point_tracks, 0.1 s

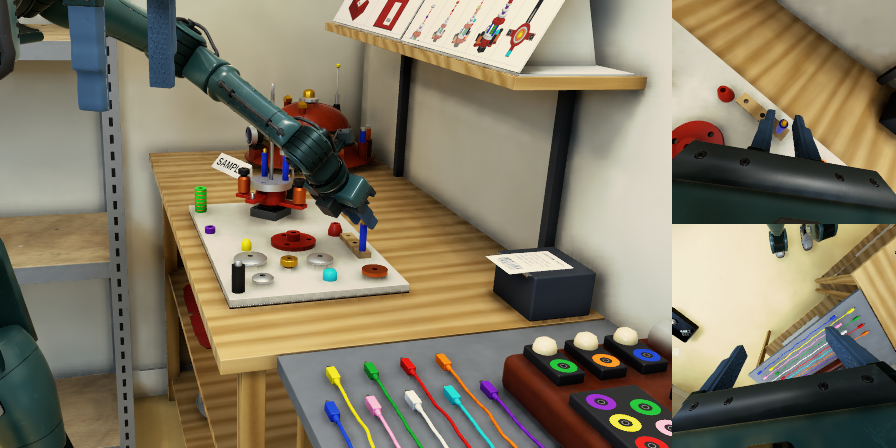R -163 -112 611, -4 95 32, 20 -31 93, 110. L 48 -9 1365, 45 52 73, 74 25 -63, 25. Base. Camera 1273, 4 -95 -32
0: (123.0, -80.4, 0.572)
1: (89.2, 94.2, 0.550)
2: (163.2, 71.6, 0.671)
10: (331.7, 180.2, 1.277)
11: (372.0, 221.1, 1.350)
12: (352.5, 214.8, 1.379)
base: (0.000, 0.000, 0.000)

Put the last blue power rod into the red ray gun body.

10: (331.4, 187.4, 1.281)
11: (371.6, 227.7, 1.355)
12: (352.1, 221.3, 1.383)
